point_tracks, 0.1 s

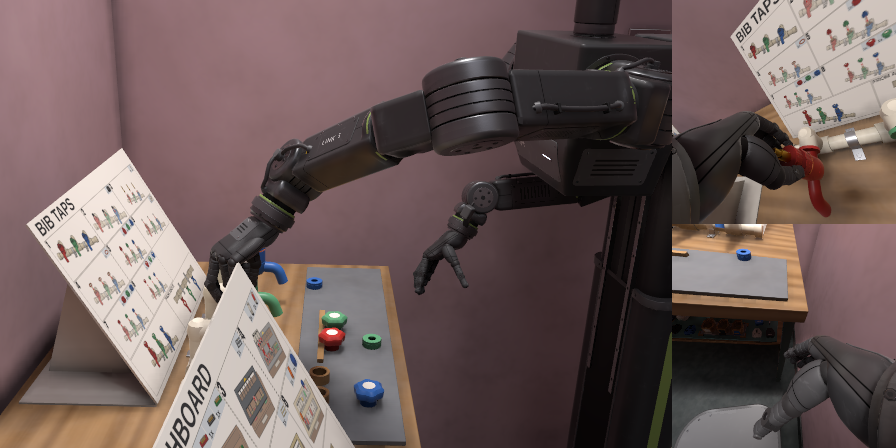R 216 128 1451, 6 97 -22, -89 16 43, 81, tips 13 -10 103, 18 89 104, 3 90 105, -11 90 102, -24 88 86. L -144 100 1009, -2 94 33, 89 -13 44, 23, tips 17 -20 105, 20 -57 106, 4 -55 105, -8 -34 51, -18 -33 46. Camera 570, 3 -94 -33
0: (434.8, 228.3, 1.478)
1: (463.9, 282.3, 1.429)
2: (417.2, 288.0, 1.473)
3: (0.013, -0.010, 0.103)
4: (0.018, 0.089, 0.104)
5: (0.003, 0.090, 0.105)
6: (-0.011, 0.090, 0.102)
7: (-0.024, 0.088, 0.086)
10: (231.7, 213.5, 0.970)
11: (248.3, 290.5, 1.019)
12: (219.3, 295.8, 1.000)
13: (0.017, -0.020, 0.105)
14: (0.020, -0.057, 0.106)
15: (0.004, -0.055, 0.105)
16: (-0.008, -0.034, 0.051)
17: (-0.018, -0.033, 0.046)

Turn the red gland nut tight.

0: (434.7, 228.3, 1.479)
1: (463.8, 282.3, 1.430)
2: (417.2, 288.1, 1.473)
10: (231.1, 213.1, 0.970)
11: (242.0, 290.1, 1.019)
12: (224.8, 295.4, 1.001)
13: (0.014, -0.037, 0.100)
14: (0.019, -0.048, 0.103)
15: (0.005, -0.049, 0.103)
16: (-0.009, -0.034, 0.053)
17: (-0.018, -0.033, 0.048)
